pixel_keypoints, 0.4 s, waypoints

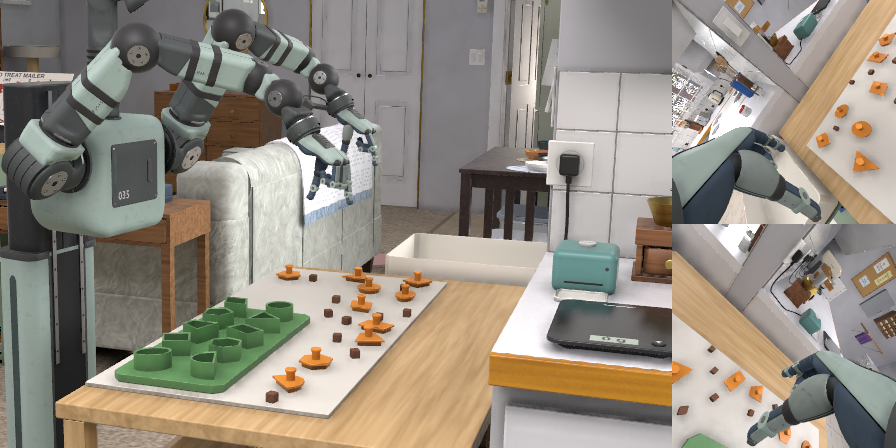R -9 -51 1869, -2 98 18, 88 11 -46, 48, tips 13 -4 105, 13 78 107, 5 37 63, -8 34 55. L 50 -144 2280, -2 98 18, -90 -10 42, 50, tips 13 4 105, 13 -80 105, 5 -37 63, -9 -34 56. Base. Camera 1305, 2 -98 -18

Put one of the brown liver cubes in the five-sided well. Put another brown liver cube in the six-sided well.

R503398505489493504513497507t500514500i500492498m500500500r500501500 L539353481526432478547435483t500486500i500518500m500500500r500500500 B500500500
